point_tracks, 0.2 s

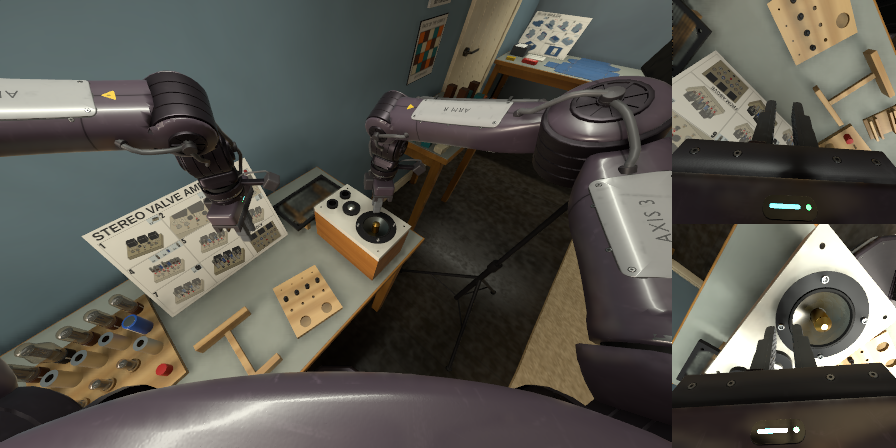R 121 -56 674, 0 61 79, 1 79 -61, 18. L -201 18 512, 0 62 79, 0 79 -62, 18. Base. Head 0 52. Camera 1507, 0 -61 -79
0: (381.8, 172.8, 0.579)
1: (374.6, 199.7, 0.685)
2: (376.1, 209.0, 0.662)
10: (227.0, 192.8, 0.417)
11: (245.0, 237.6, 0.500)
12: (249.0, 224.2, 0.523)
base: (0.000, 0.000, 0.000)
head: (0.000, 0.906)

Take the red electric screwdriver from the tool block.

0: (389.7, 170.5, 0.542)
1: (380.8, 199.4, 0.648)
2: (382.6, 209.3, 0.625)
10: (227.0, 192.9, 0.417)
11: (244.9, 237.7, 0.500)
12: (248.9, 224.3, 0.523)
head: (-0.003, 0.905)
